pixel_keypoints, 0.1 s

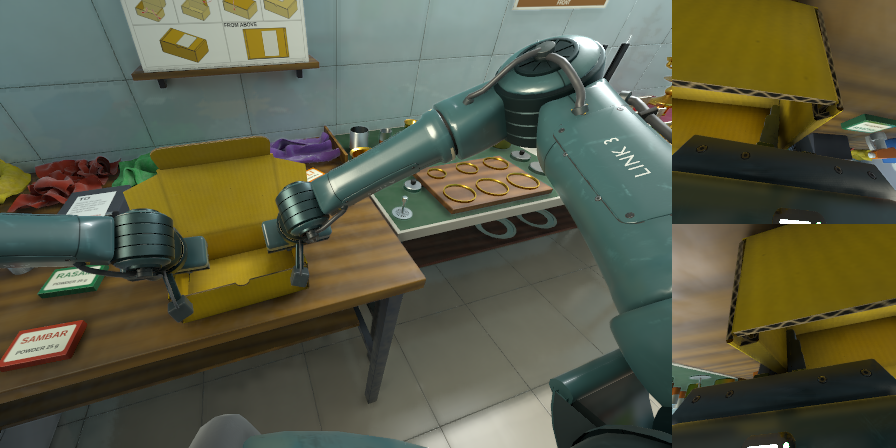R -88 41 588, -20 30 93, -94 22 -27, 9. L -286 82 528, -28 30 91, -94 12 -33, 13. Base. Camera 438, 0 -77 -64

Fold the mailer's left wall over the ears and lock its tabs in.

R462503501462526500454530504 L329549511337569510354566507 B500500500
